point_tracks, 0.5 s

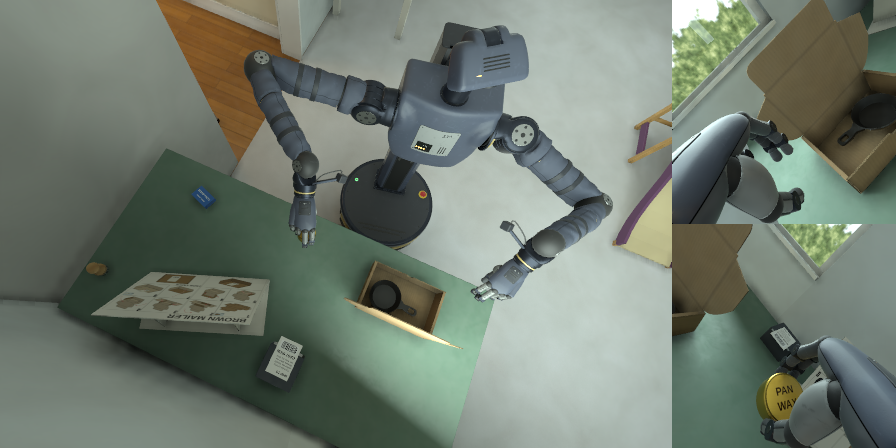R -86 29 995, -11 51 85, 2 86 -51, 49, tips 16 13 125, 24 75 126, 6 78 125, -10 43 56, -22 42 51. L 433 186 970, -20 42 89, 65 -62 44, 39, tips 15 -20 124, 24 -74 125, 6 -74 125, -10 -41 66, -21 -40 59. Base. Camera 1981, 5 -28 -96
0: (308.5, 211.3, 0.893)
1: (307.1, 222.9, 1.013)
2: (306.6, 242.5, 0.978)
3: (0.016, 0.013, 0.125)
4: (0.024, 0.075, 0.126)
5: (0.006, 0.078, 0.125)
6: (-0.010, 0.043, 0.056)
7: (-0.022, 0.042, 0.051)
10: (506.6, 274.0, 0.864)
11: (484.3, 278.4, 0.983)
12: (475.3, 292.3, 0.957)
13: (0.015, -0.020, 0.124)
14: (0.024, -0.074, 0.125)
15: (0.006, -0.074, 0.125)
16: (-0.010, -0.041, 0.066)
17: (-0.021, -0.040, 0.059)
base: (0.000, 0.000, 0.000)

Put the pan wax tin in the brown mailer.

0: (312.2, 212.8, 0.912)
1: (309.6, 228.0, 1.025)
2: (310.6, 242.7, 0.996)
3: (0.018, 0.044, 0.118)
4: (0.022, 0.061, 0.123)
5: (0.005, 0.061, 0.121)
10: (506.5, 274.1, 0.864)
11: (484.3, 278.4, 0.984)
12: (475.3, 292.4, 0.958)
17: (-0.021, -0.040, 0.058)
base: (0.000, 0.000, 0.001)
